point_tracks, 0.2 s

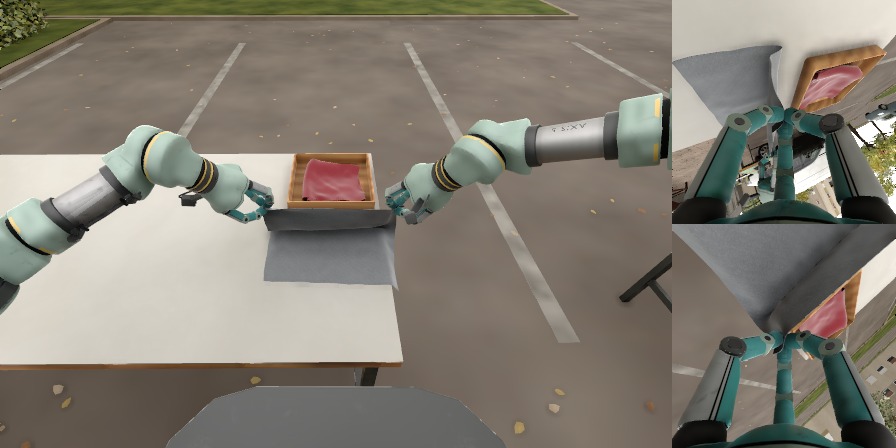R 132 -39 681, -38 29 88, -36 -92 14, 0, tips 0 -10 145, 6 5 144, -6 4 144. L -154 -40 671, 46 26 85, -55 -67 50, 0, tips 0 8 145, 8 -3 145, -7 -2 145. Base. Head 0 45. Camera 1397, 0 -70 -71
0: (432.4, 182.7, 0.576)
1: (397.9, 209.1, 0.680)
2: (394.2, 200.4, 0.683)
3: (0.000, -0.010, 0.145)
4: (0.006, 0.005, 0.144)
5: (-0.006, 0.004, 0.144)
10: (218.9, 184.1, 0.569)
11: (260.6, 201.4, 0.676)
12: (264.7, 207.5, 0.666)
13: (0.000, 0.008, 0.145)
14: (0.008, -0.003, 0.145)
15: (-0.007, -0.002, 0.145)
base: (0.000, 0.000, 0.000)
head: (0.002, 0.784)

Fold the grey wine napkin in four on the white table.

0: (433.9, 192.5, 0.571)
1: (398.5, 216.6, 0.675)
2: (394.6, 208.1, 0.677)
3: (0.000, -0.002, 0.141)
4: (-0.002, -0.001, 0.139)
5: (0.001, -0.001, 0.139)
10: (217.7, 194.7, 0.564)
11: (260.0, 209.6, 0.671)
12: (263.9, 216.1, 0.661)
13: (0.000, 0.001, 0.141)
14: (-0.004, 0.002, 0.139)
15: (0.004, 0.002, 0.138)
head: (0.003, 0.784)
